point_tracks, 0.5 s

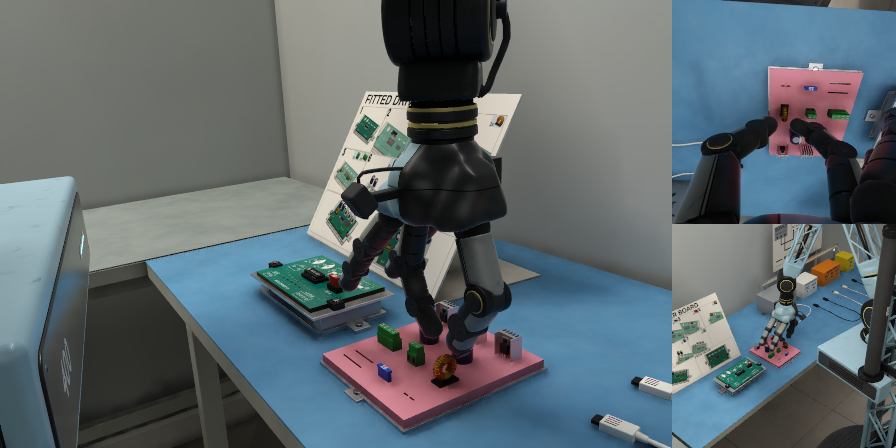R 103 94 542, 6 96 27, -49 -21 84, 16, tips 0 -21 176, 30 125 157, 0 18 178, -30 125 157. Camera 1098, -7 -96 -27
0: (442.0, 199.6, 0.510)
1: (456.4, 329.5, 0.527)
2: (431.5, 316.0, 0.558)
3: (0.000, -0.021, 0.176)
4: (0.030, 0.125, 0.157)
5: (0.000, 0.018, 0.178)
6: (-0.030, 0.125, 0.157)

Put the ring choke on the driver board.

0: (441.3, 204.4, 0.511)
1: (456.4, 334.0, 0.528)
2: (431.3, 320.3, 0.559)
5: (0.000, 0.019, 0.178)
